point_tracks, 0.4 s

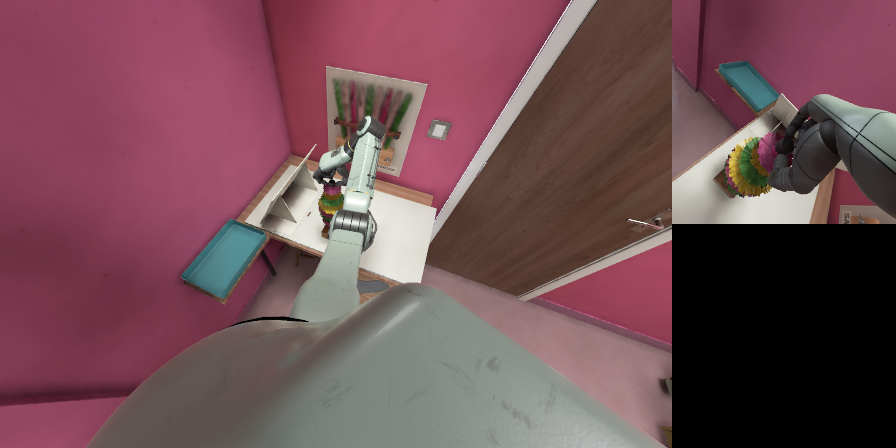R -17 -154 880, 0 57 82, -99 -12 8, 19, tips 22 30 129, 23 83 131, 8 52 89, -13 49 79. Base. Head -49 55. Camera 997, 0 -57 -82
0: (330.3, 159.2, 0.782)
1: (335.6, 184.3, 0.879)
2: (325.8, 183.2, 0.882)
3: (0.022, 0.030, 0.129)
4: (0.023, 0.083, 0.131)
5: (0.008, 0.052, 0.089)
6: (-0.013, 0.049, 0.079)
base: (0.000, 0.000, 0.000)
head: (-0.855, 0.961)

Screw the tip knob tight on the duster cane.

0: (329.8, 159.3, 0.781)
1: (334.1, 183.4, 0.881)
2: (326.4, 184.3, 0.878)
3: (0.022, 0.035, 0.129)
4: (0.023, 0.076, 0.131)
